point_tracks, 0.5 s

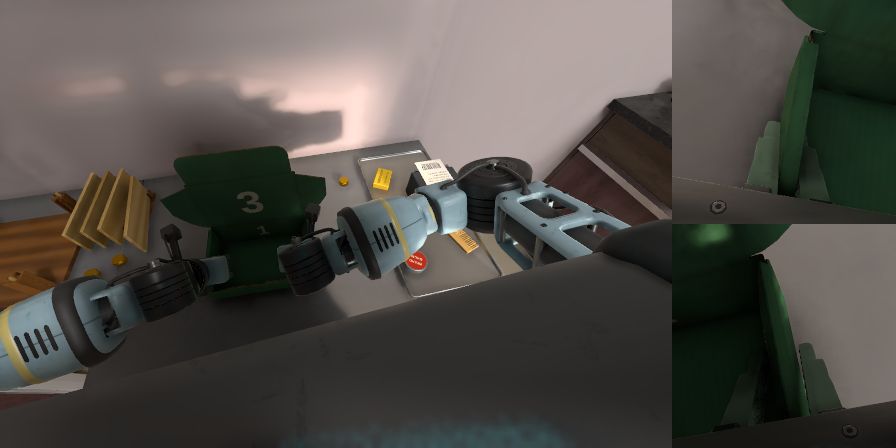R -64 57 590, -10 -3 99, 99 -13 9, 27. L -276 88 580, -10 -5 99, 99 -13 9, 9. Base. Head -14 56. Camera 1355, 0 -57 -82
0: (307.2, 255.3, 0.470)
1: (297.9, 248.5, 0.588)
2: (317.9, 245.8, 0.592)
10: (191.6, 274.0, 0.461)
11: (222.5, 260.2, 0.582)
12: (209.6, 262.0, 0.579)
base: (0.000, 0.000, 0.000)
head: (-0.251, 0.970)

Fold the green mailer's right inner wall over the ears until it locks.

0: (308.5, 254.8, 0.472)
1: (305.0, 246.3, 0.590)
2: (313.6, 245.2, 0.592)
10: (191.7, 276.2, 0.465)
11: (220.0, 262.2, 0.585)
12: (211.0, 263.3, 0.583)
